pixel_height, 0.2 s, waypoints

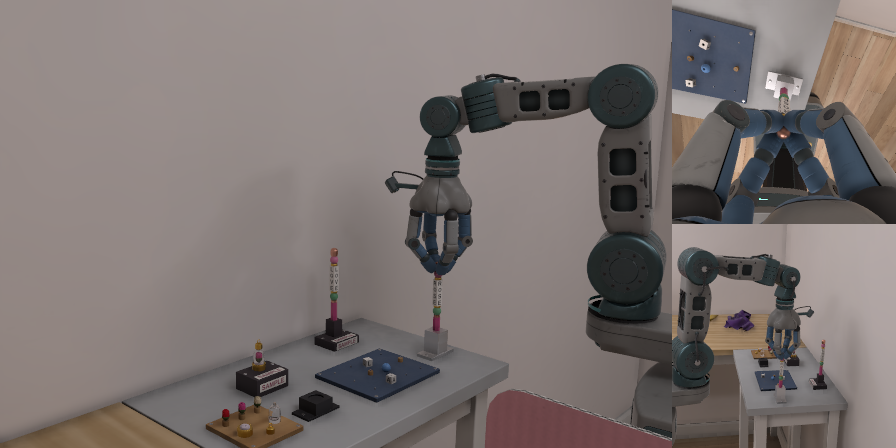R 187 352 1323, 0 100 -1, 97 0 25, 6, tips 0 -13 156, 12 0 157, 0 12 157, -13 0 157. Camera 521, 0 21 98, 100 -1 0

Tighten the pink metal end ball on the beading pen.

R437263168501551500494t500519488i468500476m500467476r533500476
